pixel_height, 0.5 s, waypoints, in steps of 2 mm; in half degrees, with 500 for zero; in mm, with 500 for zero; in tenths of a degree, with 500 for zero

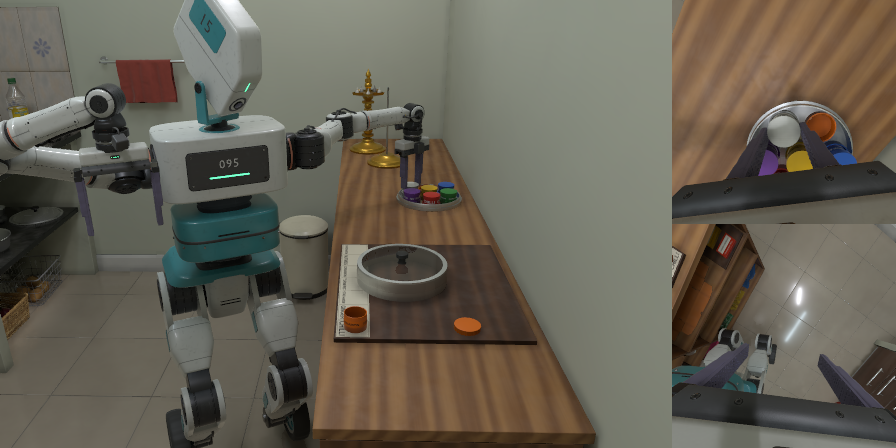R -451 467 1149, 0 100 0, -92 0 -38, 128. L 264 680 2028, 0 100 0, 78 0 62, 58. Base. Camera 1491, 0 38 92, 100 1 0

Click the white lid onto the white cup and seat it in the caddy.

R125223512 L410183405500500500513 B500500500
